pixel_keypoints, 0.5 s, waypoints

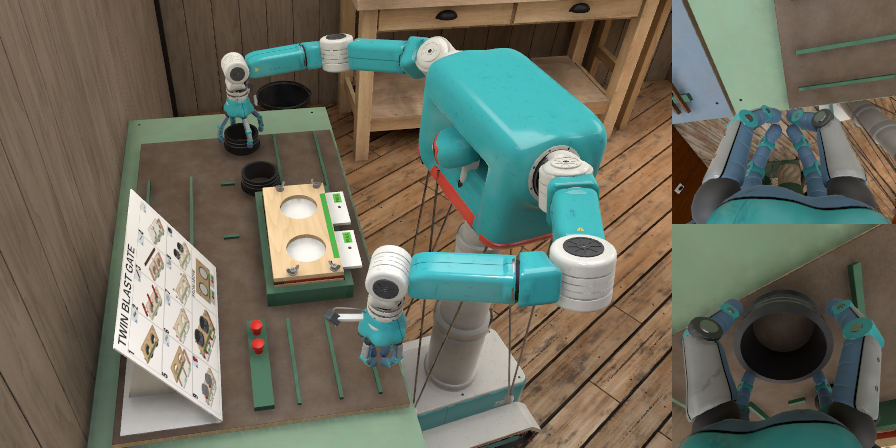R -281 -268 1903, -2 75 66, 49 58 -65, 111, tips 0 -62 123, 62 0 123, 0 62 123, -62 0 123. L 77 239 1157, -3 75 66, -72 -47 50, 12, tips 0 13 123, 13 0 123, 0 -13 123, -13 0 123. Base. Camera 1135, 2 -75 -67

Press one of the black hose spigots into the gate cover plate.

R402311500398350498413380502t500503500i490500500m500493500r510500500 L547630500534686501549704499t500500500i500500500m500500500r500500500
